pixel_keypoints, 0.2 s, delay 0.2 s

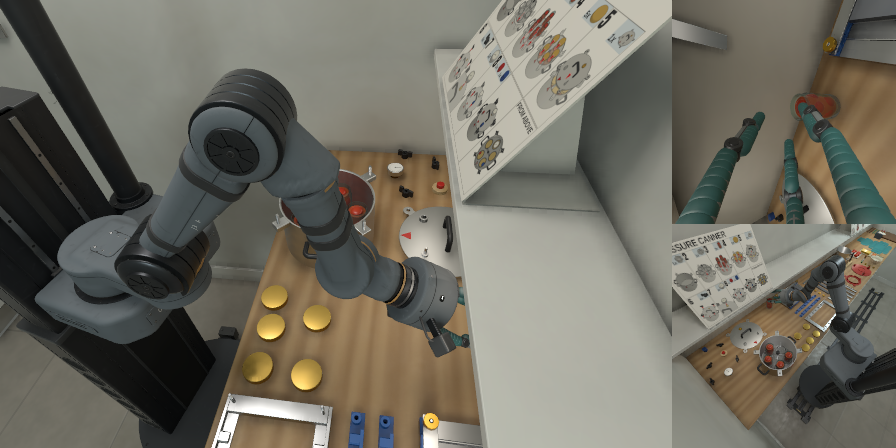R 273 168 613, 87 37 33, -33 93 -18, 61. Base. Camera 712, -4 -70 -72

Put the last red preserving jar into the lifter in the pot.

R613630498677627488668701477 B500500500
